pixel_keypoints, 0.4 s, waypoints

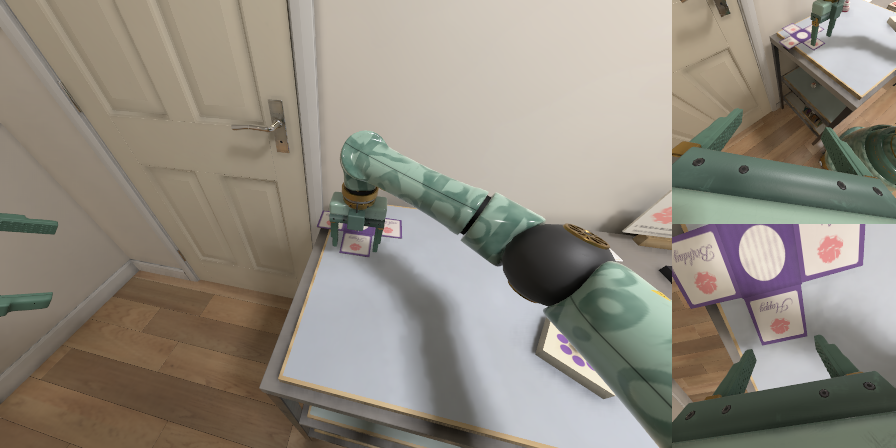R 44 44 528, -1 76 65, 98 13 -14, 82. L -385 47 296, 55 14 82, 52 72 -47, 110. Base. Camera 446, 0 -74 -67

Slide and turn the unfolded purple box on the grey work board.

R521476564498530555539539554 L079551500 B500500500
